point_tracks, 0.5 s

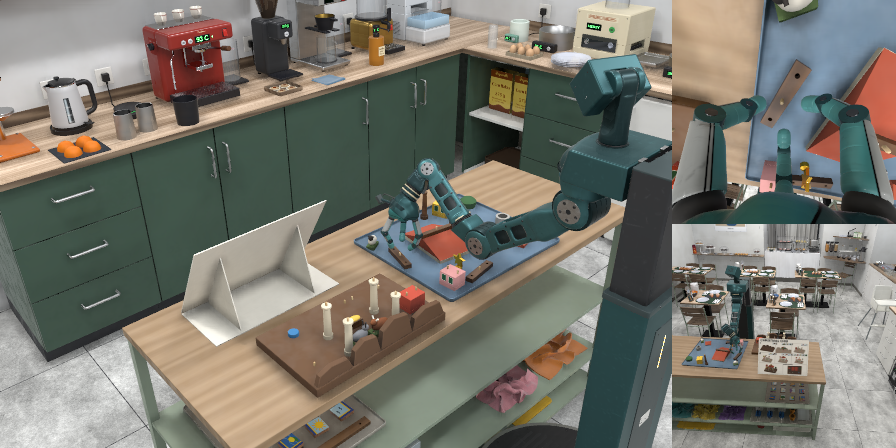R 201 57 2026, -2 88 47, 93 -15 33, 48, tips 0 -33 152, 28 16 152, -28 16 153. Base. Camera 1111, -4 -87 -49
0: (403.5, 206.5, 1.969)
1: (390.6, 243.2, 2.014)
2: (410.4, 239.7, 2.037)
3: (0.000, -0.033, 0.152)
4: (0.028, 0.016, 0.152)
5: (-0.028, 0.016, 0.153)
base: (0.000, 0.000, 0.000)

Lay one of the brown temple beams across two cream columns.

0: (403.5, 213.8, 1.981)
1: (391.3, 250.1, 2.027)
2: (409.7, 246.7, 2.049)
3: (0.000, -0.032, 0.152)
4: (0.026, 0.015, 0.152)
5: (-0.026, 0.015, 0.152)
